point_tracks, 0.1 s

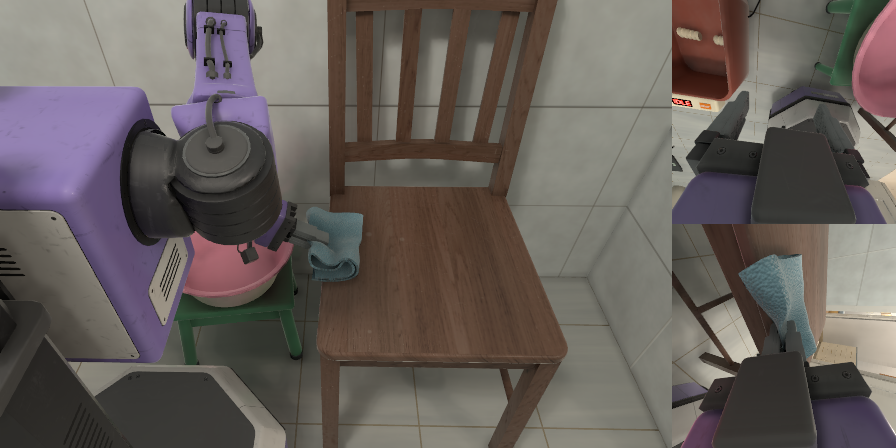R -31 35 947, 89 35 30, 46 -64 -62, 11. L -567 9 960, 1 72 69, 100 1 -2, 94. Camera 1154, -1 -72 -69
0: (263.8, 219.3, 0.911)
1: (316.2, 244.9, 0.956)
2: (322.9, 235.5, 0.937)
10: (30.1, 181.3, 0.877)
11: (84.4, 227.8, 0.959)
12: (29.1, 227.2, 0.961)

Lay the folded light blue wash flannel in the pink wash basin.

0: (260.0, 214.3, 0.897)
1: (312.4, 240.3, 0.946)
2: (318.6, 232.4, 0.931)
10: (30.2, 181.3, 0.878)
11: (84.5, 227.7, 0.959)
12: (29.2, 227.2, 0.961)
